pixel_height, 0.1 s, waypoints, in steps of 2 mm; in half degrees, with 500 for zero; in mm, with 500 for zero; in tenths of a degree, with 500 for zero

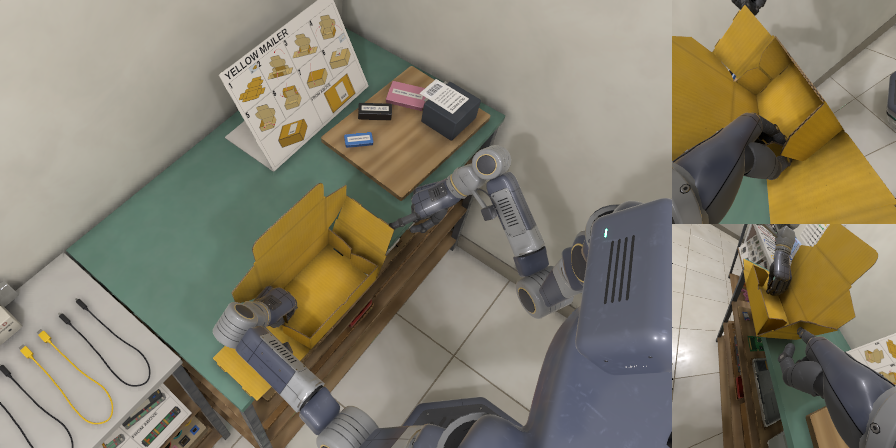R 206 1156 714, -6 100 -1, -98 -6 -18, 0, tips 36 83 86, 23 146 95, 5 40 64, -10 37 59, -21 38 55. L -127 1242 515, -6 100 7, -60 2 -80, 0, tips 15 -45 123, 21 -58 123, 4 -59 124, -12 -59 121, -28 -60 109. Base. Camera 2039, 0 85 53, 100 0 0

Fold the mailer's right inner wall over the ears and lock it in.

R427225433499503502500t500501500i512503495m500499501r500500500l500500501 L281321393499500500500t501490496i500502500m500501500r499500499l501499500 B500500500
